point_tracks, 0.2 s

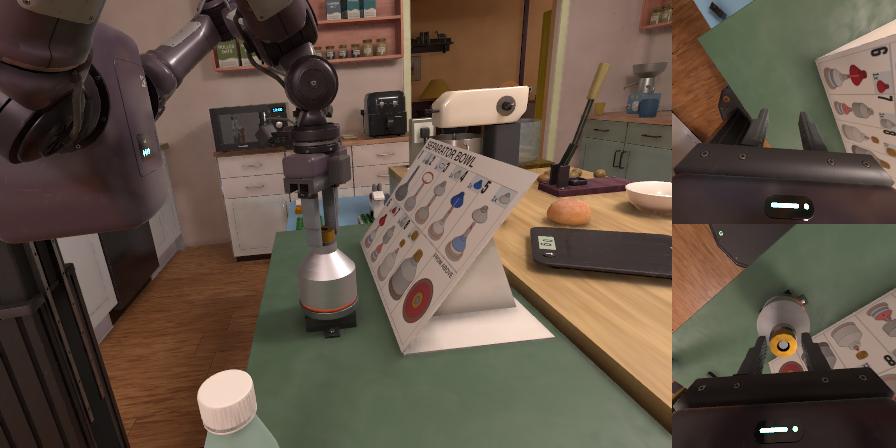R -19 12 577, 7 95 32, 43 -32 85, 46. L -42 -89 827, 7 94 32, 89 8 -45, 40. Base. Camera 1179, -7 -95 -32
0: (315.3, 150.3, 0.539)
1: (311.9, 238.7, 0.549)
2: (332.1, 224.0, 0.605)
10: (310.2, 124.1, 0.788)
11: (327.9, 182.1, 0.813)
12: (303.6, 181.1, 0.840)
base: (0.000, 0.000, 0.000)

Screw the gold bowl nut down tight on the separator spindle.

0: (315.3, 149.9, 0.539)
1: (314.8, 238.5, 0.547)
2: (329.4, 223.5, 0.606)
10: (310.0, 124.0, 0.788)
11: (327.8, 181.9, 0.813)
12: (303.5, 181.1, 0.840)
